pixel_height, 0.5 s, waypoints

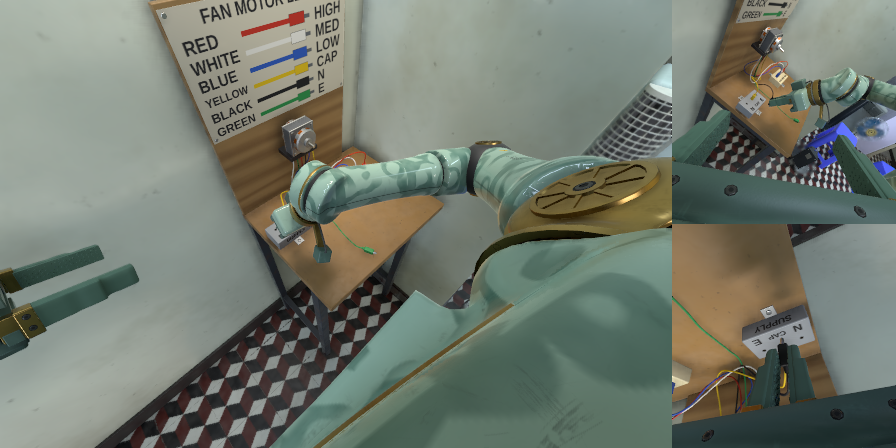R -90 457 344, -33 87 38, -81 -5 -58, 10. L -268 271 144, 57 38 73, 81 -38 -44, 110. Base. Camera 556, 0 80 60, 100 0 0

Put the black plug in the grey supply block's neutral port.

R276219090530494518490 L103264285 B500500500
